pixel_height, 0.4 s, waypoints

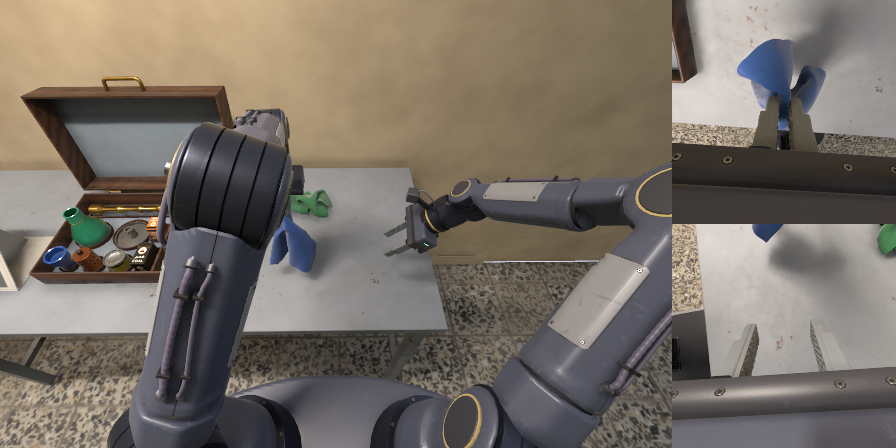R 133 623 433, -64 77 7, 10 0 99, 50. L -125 549 477, 0 100 0, 100 0 1, 9. Base. Head 0 52. Camera 801, 0 79 62, 100 0 0

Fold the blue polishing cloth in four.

R382247187506514522500 L280194302500500500496 B500500500 E500502
